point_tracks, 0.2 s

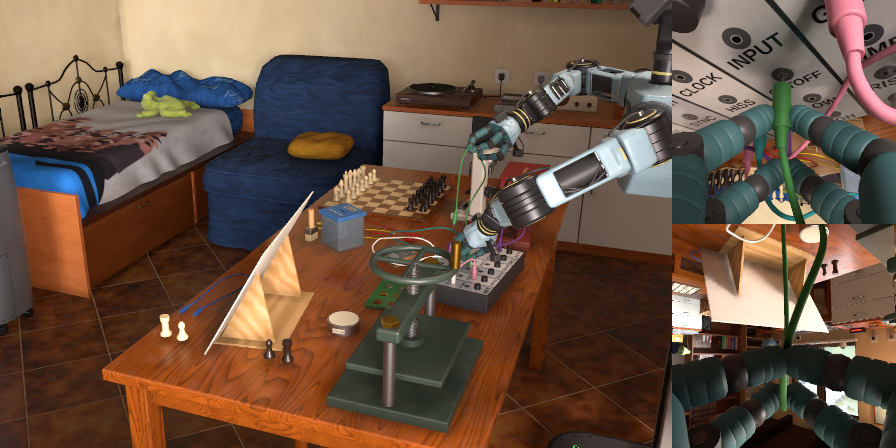R 349 -176 1912, -79 59 -15, 40 33 -86, 0, tips 19 -5 109, 19 7 109, -19 7 129, -19 -7 129. L 347 74 2019, -26 50 83, -92 13 -37, 3, tips 19 8 130, 19 -11 131, -19 -4 130, -19 5 130. Base. Camera 1650, 0 -93 -36
0: (508.9, 126.4, 1.930)
1: (470.8, 152.7, 1.921)
2: (475.2, 154.6, 1.904)
3: (0.019, -0.005, 0.109)
4: (0.019, 0.007, 0.109)
5: (-0.019, 0.007, 0.129)
6: (-0.019, -0.007, 0.129)
10: (483.8, 228.5, 1.919)
11: (461.0, 251.2, 2.014)
12: (468.5, 249.9, 2.023)
13: (0.019, 0.008, 0.130)
14: (0.019, -0.011, 0.131)
15: (-0.019, -0.004, 0.130)
16: (-0.019, 0.005, 0.130)
base: (0.000, 0.000, 0.000)

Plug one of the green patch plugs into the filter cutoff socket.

0: (508.5, 128.1, 1.931)
1: (470.4, 154.4, 1.922)
2: (474.8, 156.4, 1.905)
3: (0.019, 0.008, 0.098)
4: (0.019, -0.013, 0.088)
5: (-0.019, 0.003, 0.128)
6: (-0.019, -0.003, 0.128)
10: (483.4, 230.9, 1.921)
11: (461.2, 253.4, 2.017)
12: (467.6, 252.3, 2.024)
13: (0.019, -0.018, 0.114)
14: (0.019, 0.029, 0.101)
15: (-0.019, 0.030, 0.102)
16: (-0.019, -0.029, 0.102)
